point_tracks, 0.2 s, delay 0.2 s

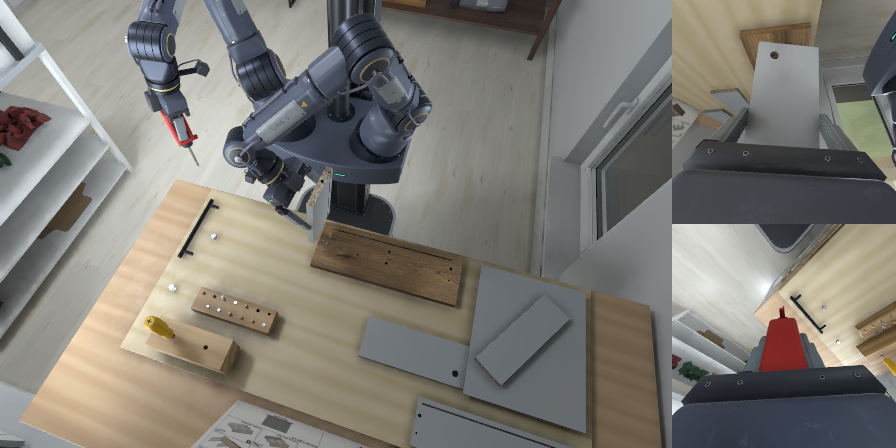R -383 -231 952, -10 56 82, 56 71 -41, 42. L -49 -42 936, 67 53 52, 41 -85 33, 100. Base. Camera 988, -2 -51 -86
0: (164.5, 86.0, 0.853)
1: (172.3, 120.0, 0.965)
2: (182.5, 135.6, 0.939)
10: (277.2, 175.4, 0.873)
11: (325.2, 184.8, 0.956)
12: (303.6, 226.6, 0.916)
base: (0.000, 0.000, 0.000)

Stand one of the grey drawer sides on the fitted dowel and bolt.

0: (164.3, 85.6, 0.852)
1: (172.9, 120.9, 0.962)
2: (181.4, 134.1, 0.940)
10: (281.6, 173.5, 0.883)
11: (329.0, 184.2, 0.960)
12: (314.2, 221.2, 0.909)
